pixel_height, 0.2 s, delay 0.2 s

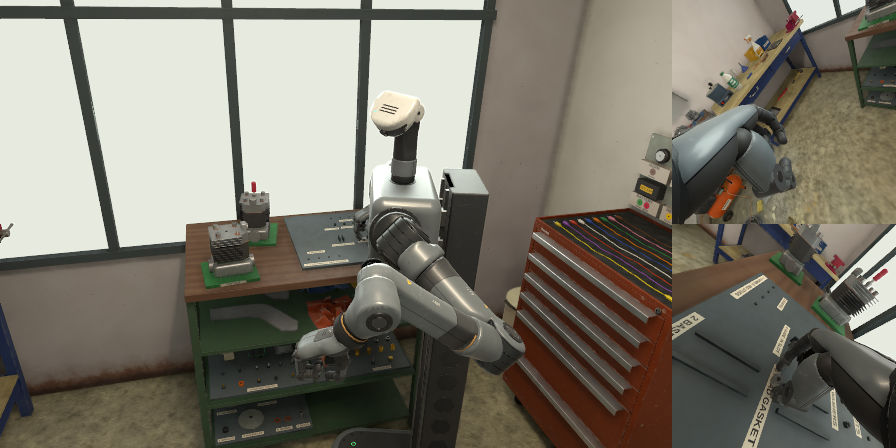R 129 926 1844, 1 100 1, -98 1 -18, 12, tips 17 26 124, 25 66 125, 6 43 75, -13 40 67. L -19 672 739, 0 100 0, 97 0 -26, 10, tips 18 -28 107, 26 -65 109, 6 -44 75, -13 -40 67. Camera 957, 1 43 90, 100 -2 0

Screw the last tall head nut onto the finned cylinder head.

R363236028500500500493t500505500i499494500m500500500r500500500 L318377284500500500501t500500500i500500500m500500500r500500500
